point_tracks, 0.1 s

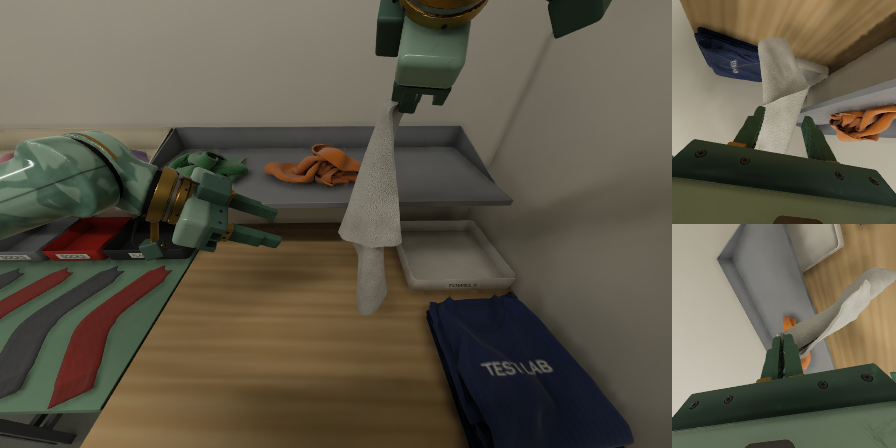R 92 -158 282, 12 10 99, -17 98 -7, 4. L -107 4 364, 74 27 61, -27 -71 65, 52. Base. Head 0 40. Camera 639, 0 -76 -64
0: (441.5, -8.7, 0.164)
1: (409.7, 88.9, 0.283)
2: (406.9, 106.8, 0.281)
10: (183.7, 200.5, 0.291)
11: (267.5, 210.4, 0.387)
12: (271.1, 242.1, 0.340)
base: (0.000, 0.000, 0.000)
head: (-0.001, 0.699)

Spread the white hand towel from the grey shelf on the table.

0: (439.8, -5.9, 0.167)
1: (410.5, 92.6, 0.286)
2: (405.6, 108.2, 0.285)
10: (185.4, 203.2, 0.294)
11: (268.1, 212.2, 0.390)
12: (272.5, 243.1, 0.343)
